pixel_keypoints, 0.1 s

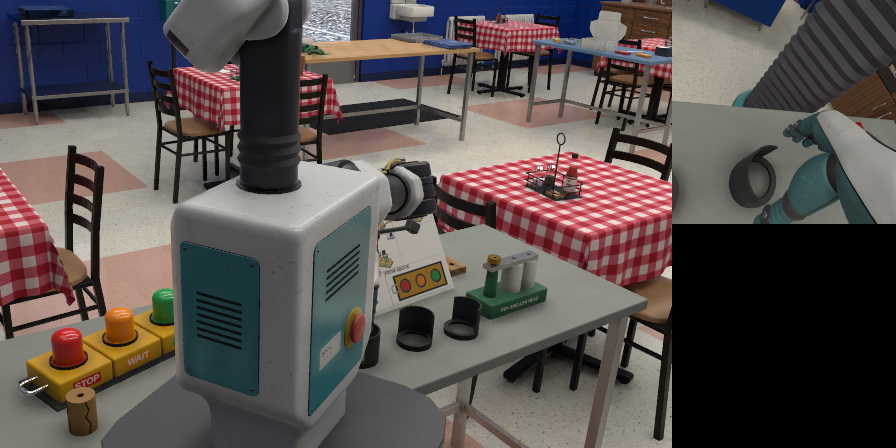R 65 188 1565, -5 93 37, -5 37 -93, 96, tips 15 -9 124, 21 102 125, 4 104 125, -13 104 122, -28 101 104. Base. Camera 854, 4 -93 -37

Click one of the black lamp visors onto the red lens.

R533555499t500500500i500501500m500500500r500500500l499501499 B500500500
